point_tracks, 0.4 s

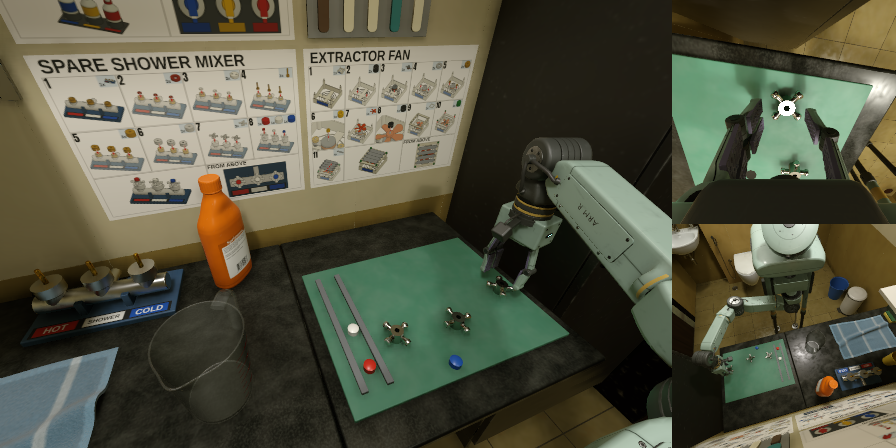R 352 99 607, 0 83 56, 47 50 -73, 54. Base. Head -13 34. Camera 489, 0 -83 -57
0: (525.1, 222.8, 0.540)
1: (488.7, 259.9, 0.634)
2: (520.6, 282.0, 0.580)
base: (0.000, 0.000, 0.000)
head: (-0.236, 0.600)

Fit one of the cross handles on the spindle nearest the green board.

0: (523.7, 225.3, 0.545)
1: (487.9, 261.7, 0.640)
2: (519.3, 283.8, 0.585)
head: (-0.233, 0.600)
